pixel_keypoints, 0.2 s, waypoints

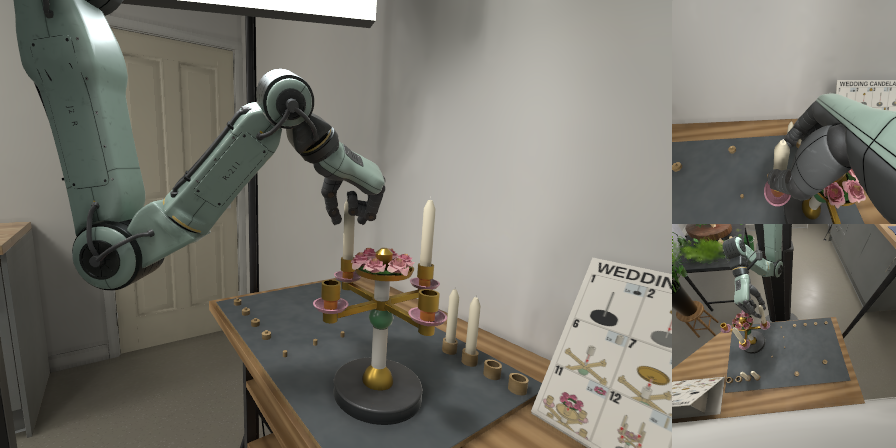R 27 -14 669, -9 76 64, 99 0 14, 16, tips 19 31 149, 20 81 150, 8 52 84, -13 49 77. Base. Camera 1277, 3 -98 -18

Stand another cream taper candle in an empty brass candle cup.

R529390441509477447531477449t500497500i500503499m499500505r500500502 B499500500
